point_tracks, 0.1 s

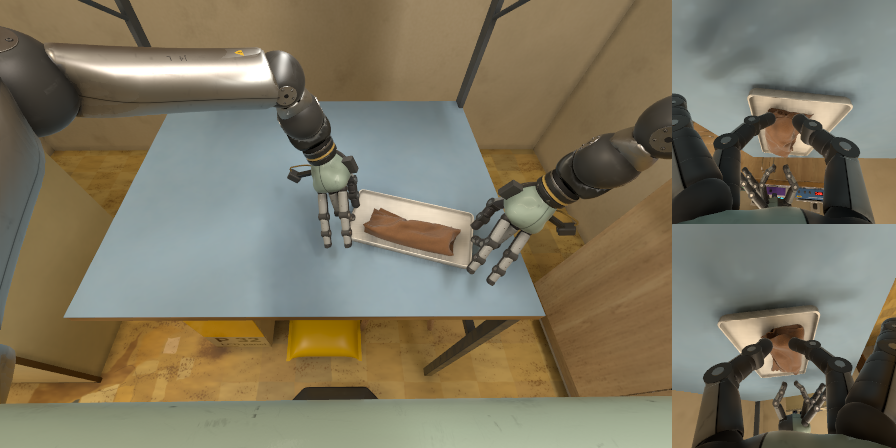R 286 18 611, -41 46 79, -29 76 -59, 18, tips 0 -23 144, 23 102 130, 0 13 145, -23 102 130. L 36 -34 662, 41 63 66, 28 -77 57, 19, tips 0 19 145, 23 -102 130, 0 -18 147, -23 -103 129. Base. Camera 576, 0 -57 -82
0: (532.3, 201.3, 0.517)
1: (477.2, 224.7, 0.622)
2: (477.0, 239.2, 0.600)
3: (0.000, -0.023, 0.144)
4: (0.023, 0.102, 0.130)
5: (0.000, 0.013, 0.145)
6: (-0.023, 0.102, 0.130)
10: (328.2, 165.6, 0.583)
11: (353.7, 200.8, 0.673)
12: (349.3, 214.1, 0.651)
13: (0.000, 0.019, 0.145)
14: (0.023, -0.102, 0.130)
15: (0.000, -0.018, 0.147)
16: (-0.023, -0.103, 0.129)
base: (0.000, 0.000, 0.000)

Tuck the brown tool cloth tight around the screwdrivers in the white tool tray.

0: (534.5, 204.7, 0.518)
1: (477.8, 227.3, 0.622)
2: (477.7, 240.6, 0.602)
3: (0.000, -0.018, 0.143)
4: (0.023, 0.101, 0.130)
5: (0.000, 0.010, 0.144)
6: (-0.023, 0.102, 0.131)
10: (327.5, 166.8, 0.591)
11: (354.1, 201.5, 0.679)
12: (349.7, 214.5, 0.657)
14: (0.023, -0.102, 0.129)
